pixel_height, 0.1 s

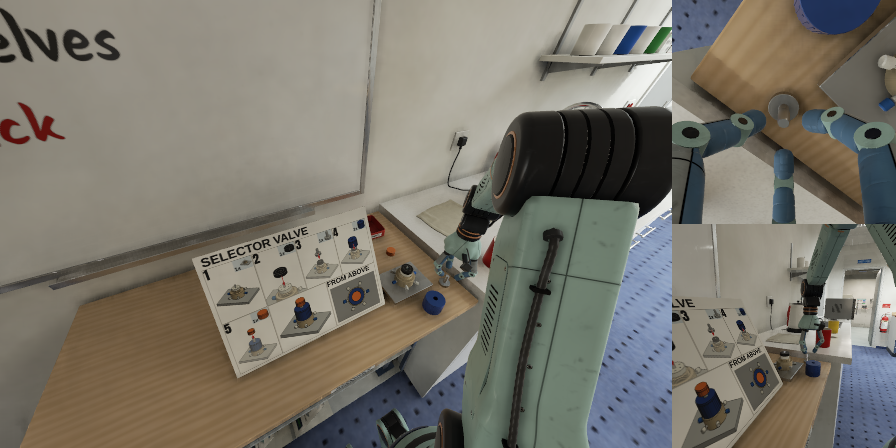R 352 547 447, -1 100 -1, -65 0 76, 35, tips 0 -25 146, 22 13 146, -22 13 146. Base. Camera 609, 0 63 78, 100 0 0

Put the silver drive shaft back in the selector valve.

R448271059500500500499t500500500i500500500m500500500
